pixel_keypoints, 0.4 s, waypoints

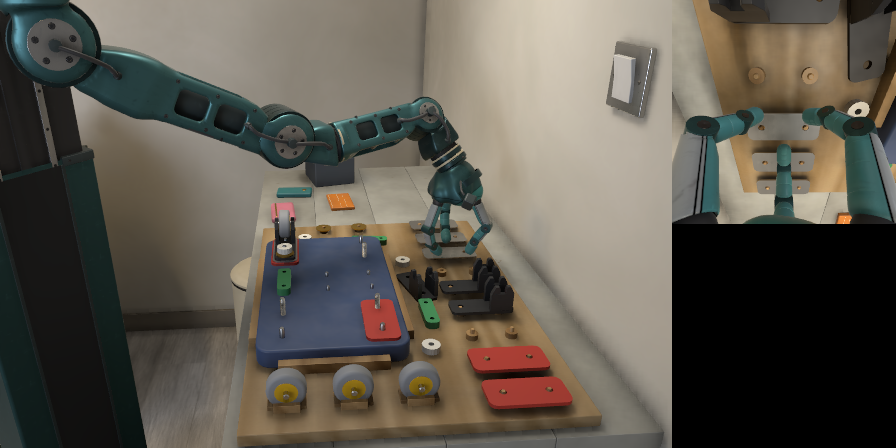R 217 37 1095, 1 92 40, -90 -17 41, 51, tips 0 -35 151, 28 16 151, -29 17 151. Base. Camera 1323, -1 -92 -40

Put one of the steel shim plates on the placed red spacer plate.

R617446503633540502593529505t500498501i505502502m496503501 B500500500
